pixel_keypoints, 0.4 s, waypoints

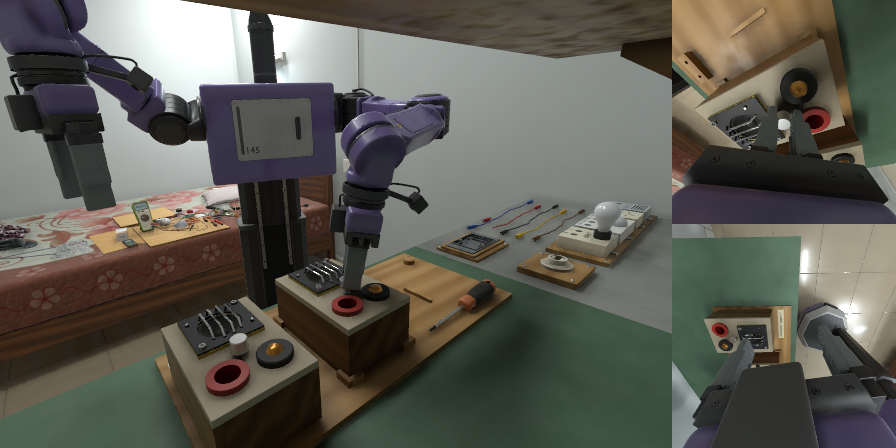R -312 -39 423, 4 95 32, -75 -18 63, 94. L 24 85 548, -13 94 32, 3 32 -95, 20. Camera 1184, -4 -95 -32

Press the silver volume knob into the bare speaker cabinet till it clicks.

R222299500 L526489512515597530514589494
